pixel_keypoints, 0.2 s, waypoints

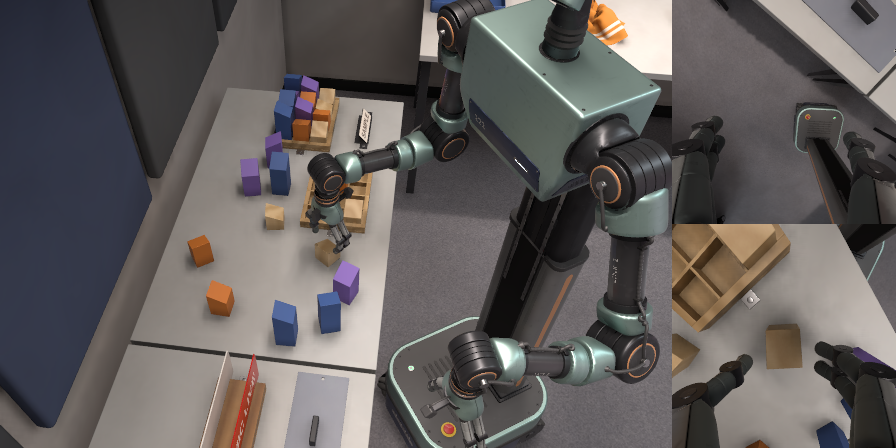R -22 35 1635, 0 64 77, 72 53 -44, 67, tips 0 -43 145, 12 41 146, -12 41 146. L 219 364 1185, 0 64 77, -43 -69 58, 126, tips 0 75 145, 12 -74 147, -12 -74 147. Base. Camera 1365, 0 -64 -77

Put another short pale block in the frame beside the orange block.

R490479510480513508502537511t500505500i500495500m500495500 L625748500595741500638842500 B500500500
